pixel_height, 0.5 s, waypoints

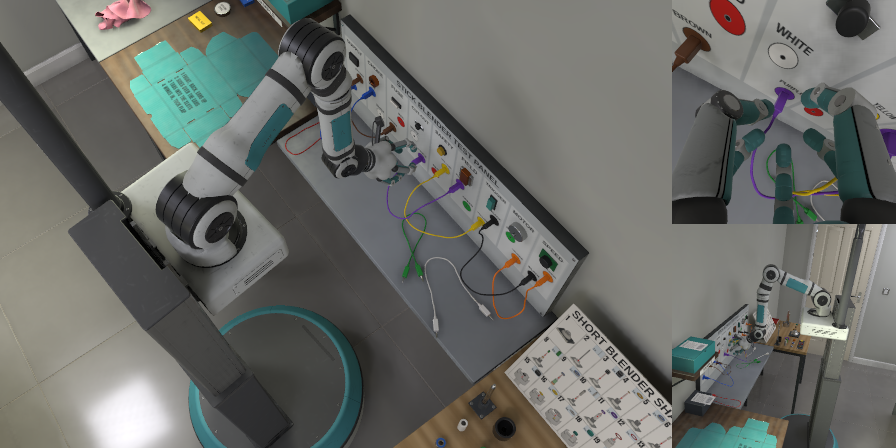R 69 1504 950, 62 68 39, 33 23 -92, 44, tips 0 -30 146, 39 -13 150, 18 24 147, -18 24 147, -29 -9 147. Base. Camera 1692, -6 89 45, 100 7 0

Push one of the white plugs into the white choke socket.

R397161248501519498501t500500500i490504497m500500500r500500500l500500500 B500500500
